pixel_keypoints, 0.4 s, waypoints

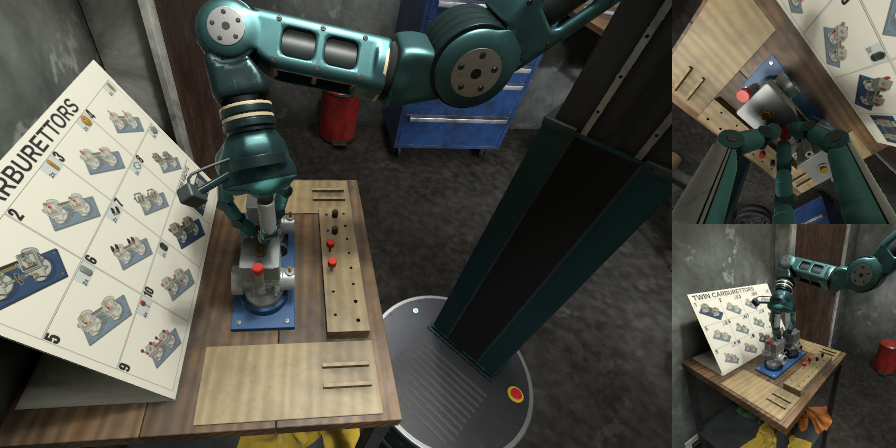R -106 6 520, -8 70 71, -39 -68 62, 13, tips 0 -13 152, 14 8 153, -13 7 152. Base. Camera 520, 8 -69 -72

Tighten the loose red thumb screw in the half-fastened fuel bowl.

R419403502427516505423495501t500521487i472484479m528484480 B500500500
